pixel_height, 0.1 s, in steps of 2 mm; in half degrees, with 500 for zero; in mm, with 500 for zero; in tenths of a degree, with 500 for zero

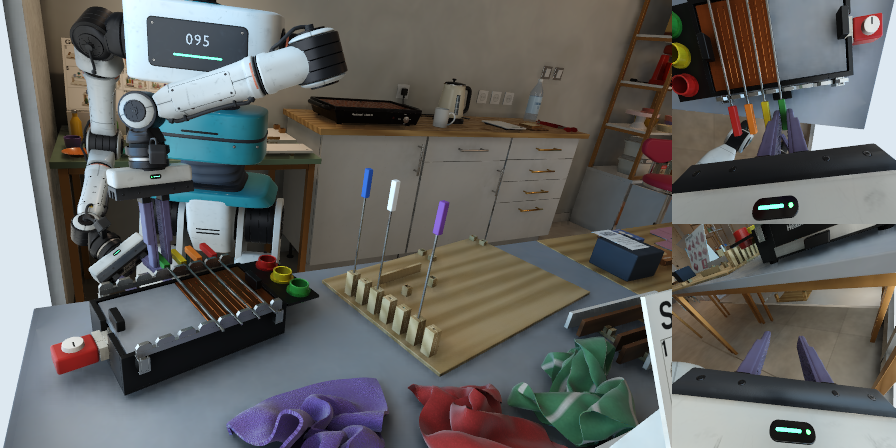R -310 565 828, 84 39 -39, -54 43 -73, 50. L -274 397 707, 12 98 -14, -76 0 -64, 11. Base. Camera 1241, 4 38 92, 99 -11 0

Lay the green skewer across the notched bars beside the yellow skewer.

R167298338 L159258422500500500515
